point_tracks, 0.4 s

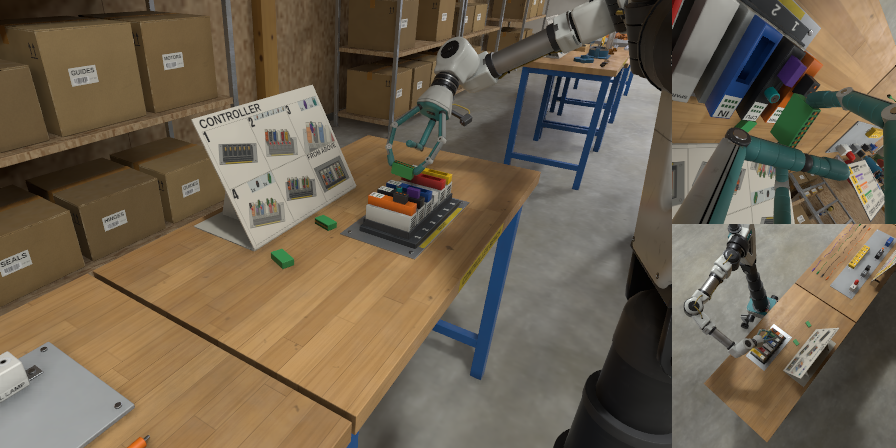R 159 -126 1067, -43 90 -11, -31 -26 -91, 66, tips 0 53 154, 29 14 199, -29 14 199. Base. Camera 1398, 2 -88 -48
0: (426.6, 121.3, 1.080)
1: (408.0, 174.1, 1.106)
2: (401.3, 160.2, 1.028)
3: (0.000, 0.053, 0.154)
4: (0.029, 0.014, 0.199)
5: (-0.029, 0.014, 0.199)
base: (0.000, 0.000, 0.000)

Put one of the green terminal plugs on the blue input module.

0: (438.4, 133.5, 1.124)
1: (422.6, 183.5, 1.130)
2: (416.2, 169.9, 1.069)
4: (0.017, 0.013, 0.196)
5: (-0.018, 0.012, 0.196)
